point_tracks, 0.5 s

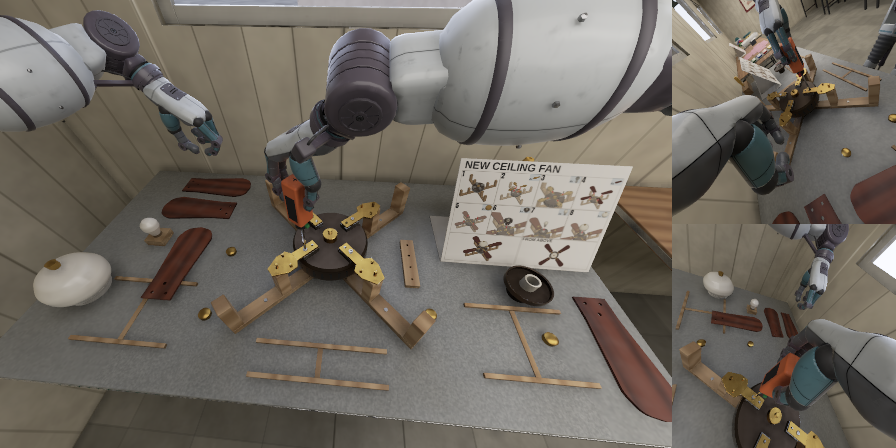R -77 -55 480, -2 66 75, -77 -48 41, 36, tips 21 29 153, 33 85 155, 8 86 154. L -341 -183 622, 1 66 75, -98 -14 13, 6, tips 24 -39 133, 26 -78 136, 9 -54 93. Base. Camera 620, 0 -67 -75
0: (288.5, 140.1, 0.390)
1: (306.4, 201.6, 0.469)
2: (286.6, 189.4, 0.492)
3: (0.021, 0.029, 0.153)
4: (0.033, 0.085, 0.155)
5: (0.008, 0.086, 0.154)
10: (180.6, 104.7, 0.532)
11: (198.6, 152.0, 0.624)
12: (207.9, 152.9, 0.621)
13: (0.024, -0.039, 0.133)
14: (0.026, -0.078, 0.136)
15: (0.009, -0.054, 0.093)
base: (0.000, 0.000, 0.000)

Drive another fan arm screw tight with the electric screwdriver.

0: (289.4, 143.3, 0.395)
1: (304.4, 202.1, 0.476)
2: (290.0, 193.2, 0.493)
3: (0.023, 0.055, 0.146)
4: (0.032, 0.073, 0.152)
5: (0.008, 0.072, 0.150)
10: (180.8, 104.8, 0.533)
11: (198.8, 152.0, 0.625)
12: (208.0, 153.0, 0.621)
